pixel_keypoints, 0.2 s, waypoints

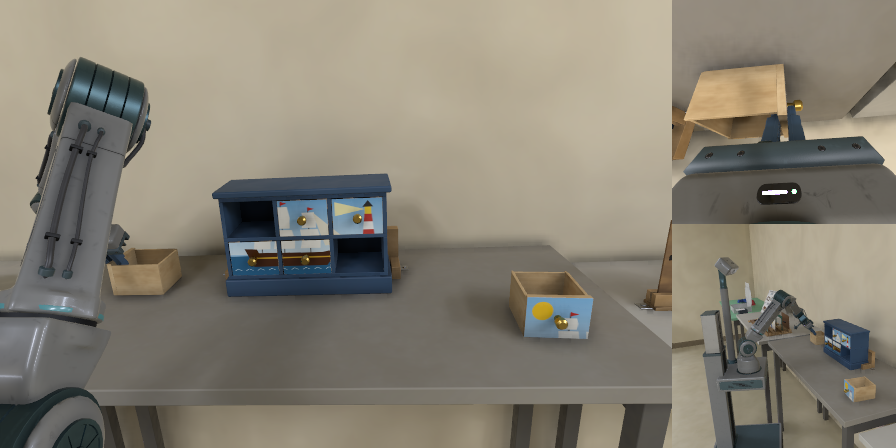R -490 90 966, 9 60 80, -99 2 10, 9. Base. Camera 416, -5 -95 -30

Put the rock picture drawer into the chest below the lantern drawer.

R252495487286543489277543488 B500500500
